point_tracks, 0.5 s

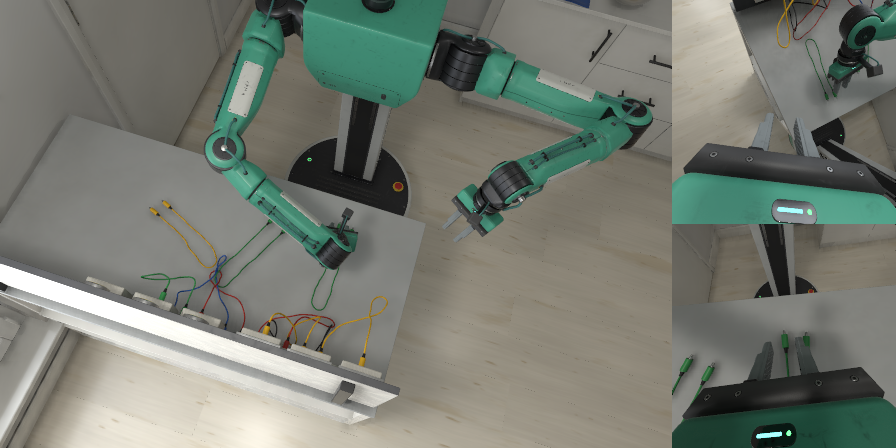R 9 13 1519, 7 -28 96, 98 20 -2, 33. L 287 16 1255, -41 51 76, -61 -77 19, 31. Base. Camera 1468, 6 -39 -92
0: (335.2, 240.0, 1.404)
1: (329.4, 225.5, 1.519)
2: (346.9, 229.0, 1.518)
10: (483.1, 203.3, 1.164)
11: (445.7, 221.8, 1.260)
12: (459.2, 237.8, 1.250)
base: (0.000, 0.000, 0.000)

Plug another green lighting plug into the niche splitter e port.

0: (334.7, 239.7, 1.435)
1: (329.6, 225.4, 1.550)
2: (345.9, 228.5, 1.549)
10: (483.2, 203.3, 1.164)
11: (445.8, 221.8, 1.260)
12: (459.3, 237.8, 1.250)
